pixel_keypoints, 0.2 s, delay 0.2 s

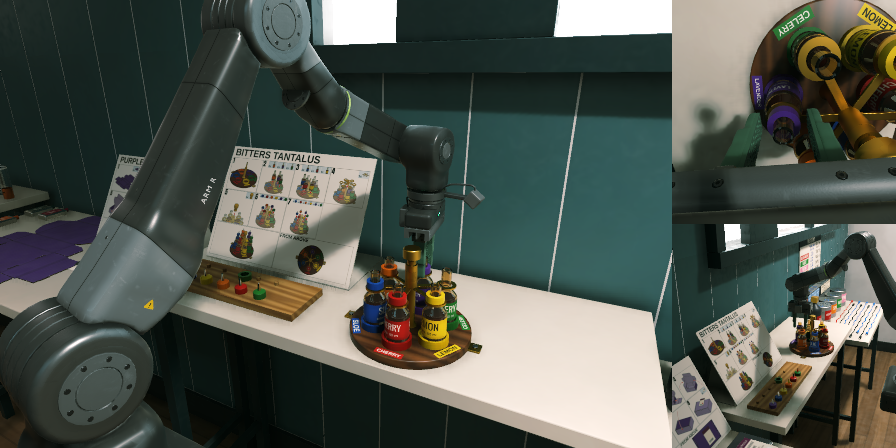R 166 78 877, 3 94 35, -43 33 -84, 43. Base. Camera 494, -2 -94 -35

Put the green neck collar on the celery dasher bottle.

R568431506 B500500500
